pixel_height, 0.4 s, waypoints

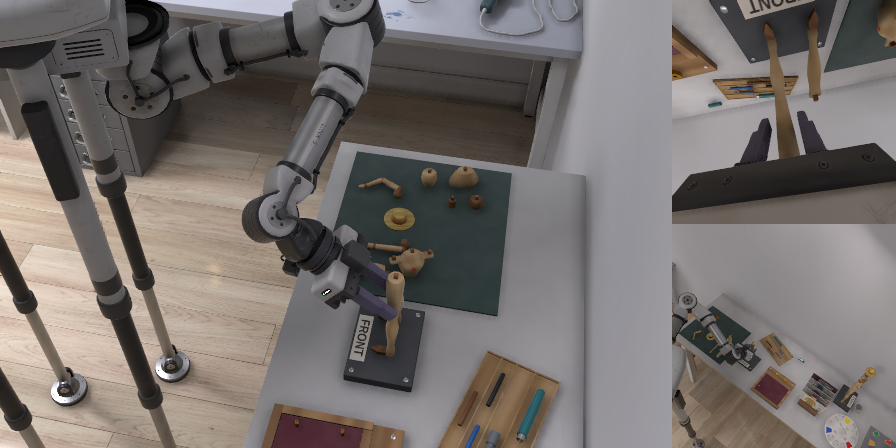R 72 938 700, 76 62 -18, 21 2 98, 37. Base. Camera 1098, -1 74 67, 100 1 0

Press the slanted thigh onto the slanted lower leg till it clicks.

R387298160500500500503 B500500500
